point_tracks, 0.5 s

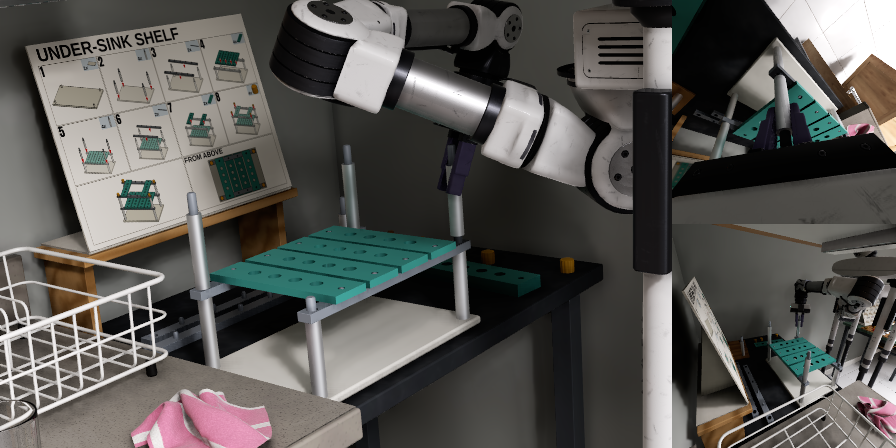R 158 -55 1492, -24 96 14, 33 21 -92, 18. Base. Camera 1406, -9 -96 -25
0: (472.1, 98.3, 1.475)
1: (444.0, 181.0, 1.509)
2: (455.8, 185.9, 1.474)
base: (0.000, 0.000, 0.000)

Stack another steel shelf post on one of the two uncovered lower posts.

0: (472.7, 106.7, 1.478)
1: (447.3, 190.2, 1.504)
2: (453.5, 192.9, 1.485)
